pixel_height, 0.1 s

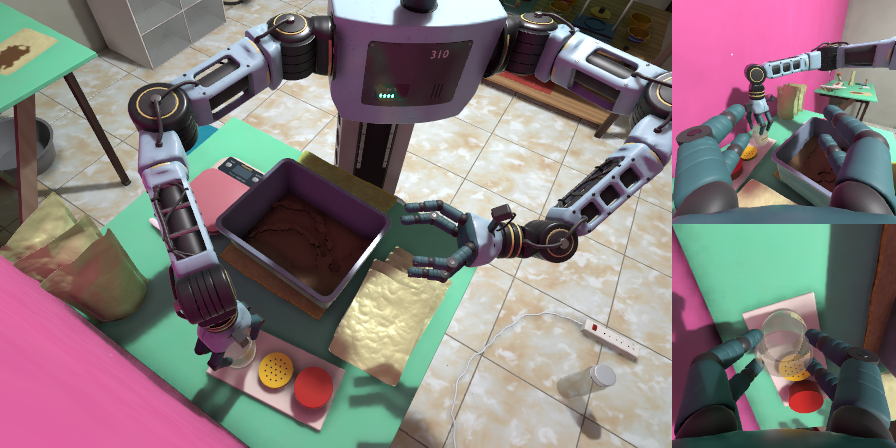R -152 741 218, 0 100 0, 65 0 76, 43, tips 19 -29 130, 19 30 131, -19 31 131, -19 -31 131. L 155 540 327, -100 0 -2, -2 0 100, 81, tips 19 49 131, 19 -49 131, -19 -49 131, -19 49 131. Base. Camera 828, 4 84 55, 100 -5 0

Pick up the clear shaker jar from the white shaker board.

R230334124500500500485t499523493i500462484m500460483r500539483 L414239289500500500501t500500500i500499500m500499500r500501500 B500500500
